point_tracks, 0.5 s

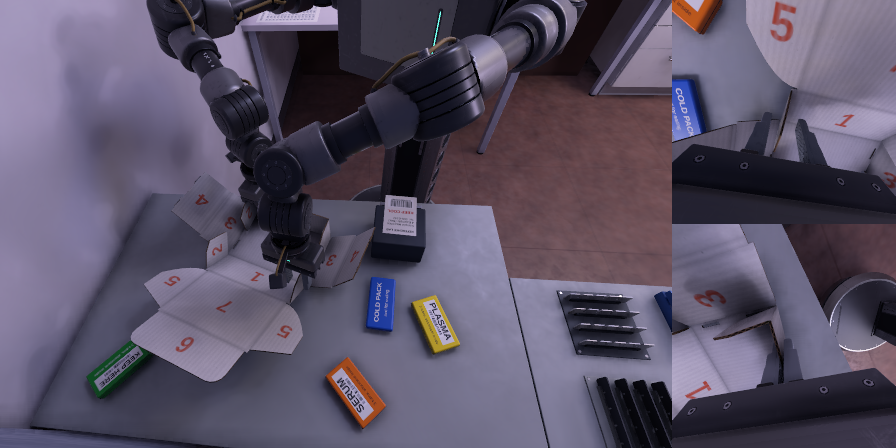R -174 -44 834, 3 57 82, 40 -76 52, 3. L -81 118 679, 0 66 76, -92 -30 26, 34. Base. Camera 701, -5 -57 -82
0: (257.9, 173.9, 0.735)
1: (265.9, 209.4, 0.828)
2: (270.4, 203.0, 0.840)
10: (290.9, 244.4, 0.589)
11: (285.5, 274.4, 0.686)
12: (308.3, 283.1, 0.672)
base: (0.000, 0.000, 0.000)

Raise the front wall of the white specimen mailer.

0: (258.3, 177.5, 0.744)
1: (266.5, 211.7, 0.837)
2: (270.4, 206.1, 0.847)
10: (290.1, 245.7, 0.589)
11: (288.0, 276.5, 0.685)
12: (304.7, 282.9, 0.675)
